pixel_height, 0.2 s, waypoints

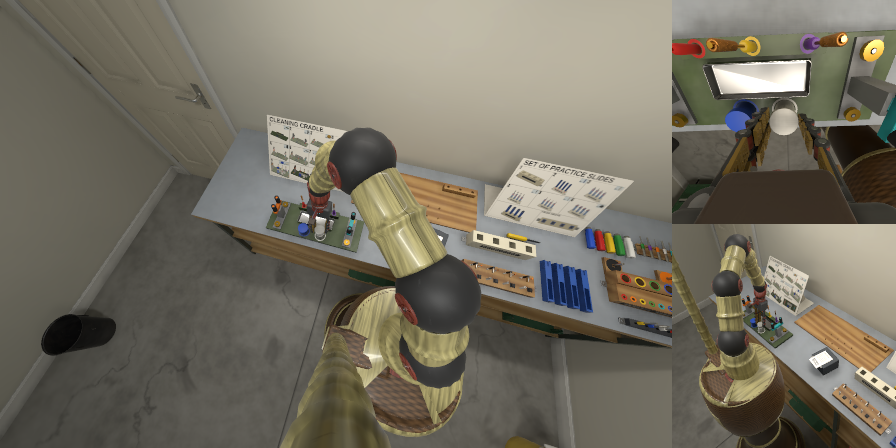R -70 931 372, -5 98 -18, 96 0 -27, 45. Base. Camera 1016, 0 92 39, 100 0 0

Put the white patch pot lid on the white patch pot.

R319228079499500501494 B500500500
